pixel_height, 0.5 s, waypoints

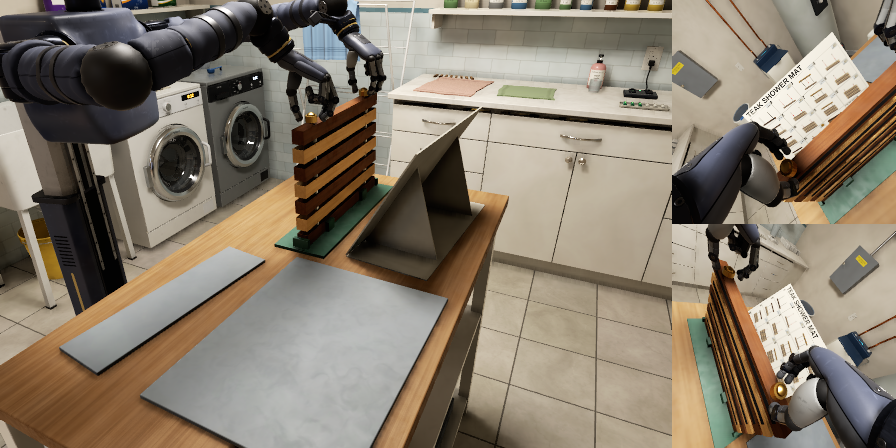R -55 253 996, 0 100 -1, 98 1 19, 35, tips 15 22 124, 24 71 126, 6 72 126, -10 40 66, -21 40 59. L 68 252 1246, 0 100 1, -81 0 59, 35, tips 15 -22 124, 23 -71 125, 6 -71 125, -10 -40 66, -22 -38 59. Base. Camera 550, -1 46 89, 100 1 0

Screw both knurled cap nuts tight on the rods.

R311113297501391501499t500499500i500499500m500500500r500499500l500499501 L363088298500388500501t500500500m500500500r500500500l500499500 B500500500
